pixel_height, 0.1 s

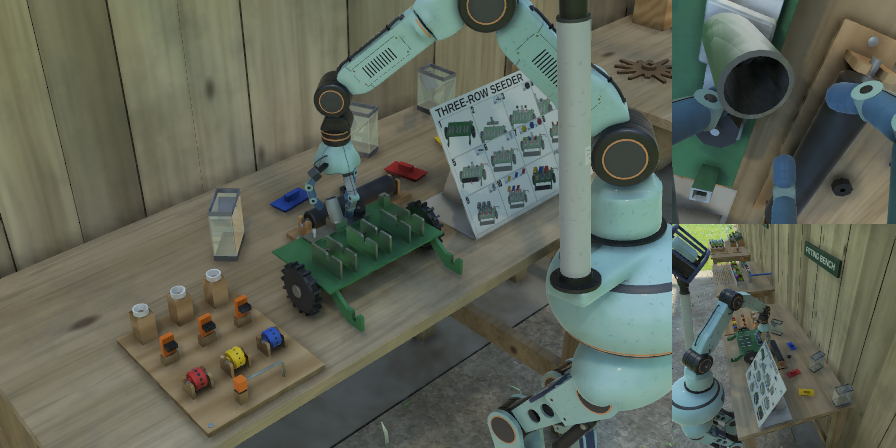R -28 961 1555, 0 100 0, -50 0 86, 64, tips 0 -41 147, 34 20 146, -34 20 147. Base. Camera 1054, -2 55 84, 100 4 0

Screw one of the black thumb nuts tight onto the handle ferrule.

R345204094500500500499t500501500i501500500m500500500 B500500500
